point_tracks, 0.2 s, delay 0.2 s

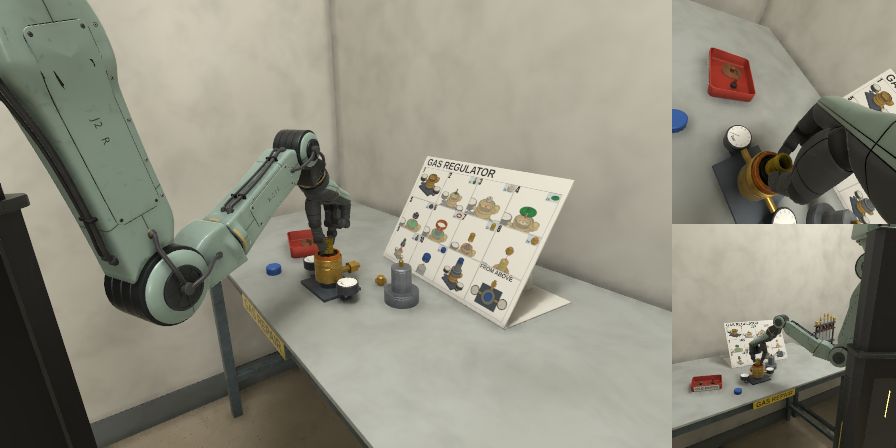R -21 39 906, 6 95 31, 46 -30 83, 11, tips 20 34 148, 21 76 150, 9 54 75, -14 51 67. Base. Camera 1235, -6 -95 -31
0: (322.5, 189.7, 0.869)
1: (322.9, 242.3, 0.893)
2: (329.4, 237.7, 0.919)
3: (0.020, 0.034, 0.148)
4: (0.021, 0.076, 0.150)
5: (0.009, 0.054, 0.075)
6: (-0.014, 0.051, 0.067)
base: (0.000, 0.000, 0.000)

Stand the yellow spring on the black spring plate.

0: (322.5, 189.7, 0.869)
1: (323.1, 242.1, 0.894)
2: (329.0, 237.9, 0.918)
3: (0.020, 0.035, 0.148)
4: (0.021, 0.075, 0.149)
5: (0.009, 0.053, 0.076)
